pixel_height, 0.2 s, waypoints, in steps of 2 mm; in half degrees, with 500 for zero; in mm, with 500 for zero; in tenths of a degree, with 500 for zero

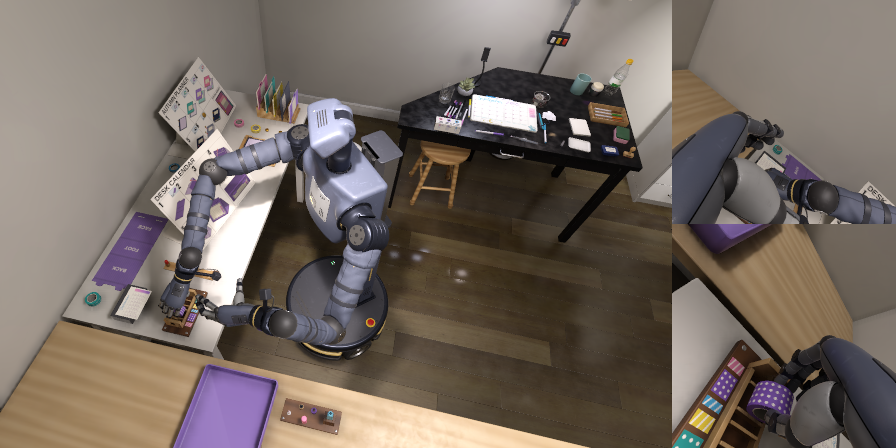R -495 1406 621, -31 95 5, -21 -2 -98, 26, tips 16 27 124, 21 68 126, 4 68 125, -12 62 122, -28 64 110. L -276 1080 530, -48 31 82, 87 4 50, 96, tips 15 12 123, 21 -106 124, 4 -106 125, -13 -107 122, -28 -104 102. Base. Camera 2264, 4 81 58, 100 -4 0

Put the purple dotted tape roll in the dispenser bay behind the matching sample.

R177307426500500500485t501511497i500492498m500497499r500500500l500500500 L219289592 B500500500
